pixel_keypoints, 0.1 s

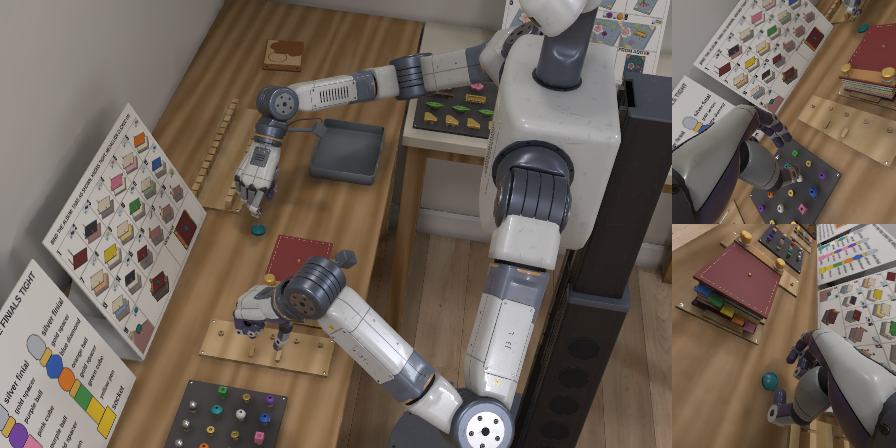R -151 -33 1943, -5 76 65, -34 60 -73, 23, tips 16 20 106, 17 73 107, 6 43 74, -10 40 66, -22 39 59. L -114 184 1531, -6 75 66, 78 44 -43, 32, tips 15 -23 124, 24 -70 125, 6 -70 125, -10 -40 66, -22 -39 59. Base. Camera 1325, 6 -75 -66

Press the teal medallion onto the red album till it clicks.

R422422512427478513418499511t500498500i500503501m500500501r500500501l500500501 L427596489438686490415661490t500500500i500500500m500500500r500500500l500500500 B500500500
